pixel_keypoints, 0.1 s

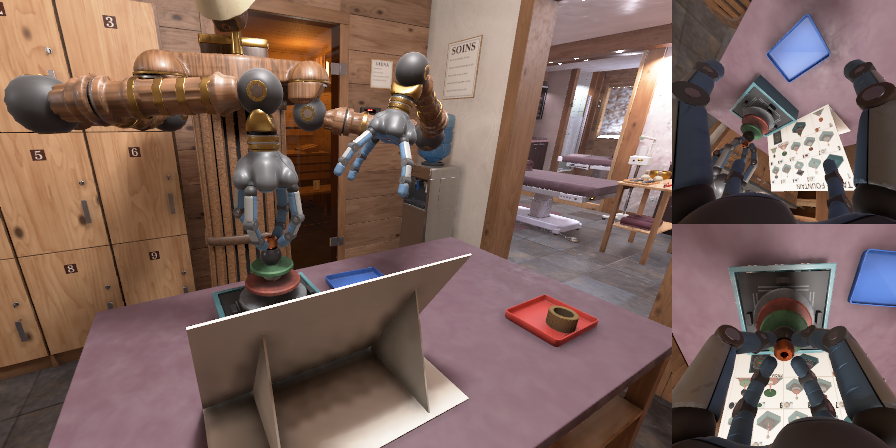R -140 28 661, -1 95 32, 95 10 -29, 37, tips 0 -28 179, 28 0 178, 0 28 179, -28 0 179. L 99 -108 803, -31 94 14, 82 19 54, 195, tips 0 110 179, 110 0 179, 0 -110 179, -110 0 178. Base. Camera 469, 1 -95 -32

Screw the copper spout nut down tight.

R430434500419519484448518516t500500500i500500500m500500500r500500500 L553367500t500500500i500500500m500500500r500500500 B500500500
